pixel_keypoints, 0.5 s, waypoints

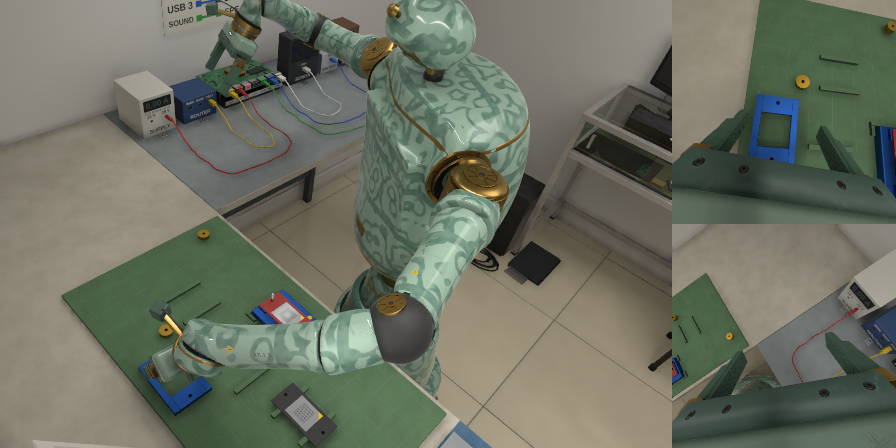R -285 -355 1269, -56 73 39, -41 -66 63, 110. L -289 240 955, -46 28 84, 76 -36 54, 96. Base. Camera 935, 13 -73 -68

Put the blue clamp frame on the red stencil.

R406214500 L356717542365698536311752533 B500500500
